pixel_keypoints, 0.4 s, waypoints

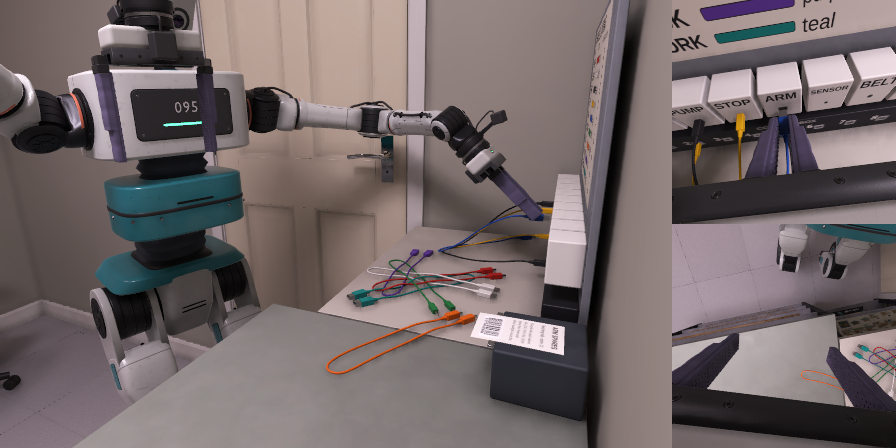R -254 -114 659, 4 96 27, 73 -21 64, 128. L 416 -26 914, 66 74 -13, -46 26 -85, 15. Base. Camera 1193, -4 -96 -27

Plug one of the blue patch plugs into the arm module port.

R320260500 L660419494701483502701479488 B500500500
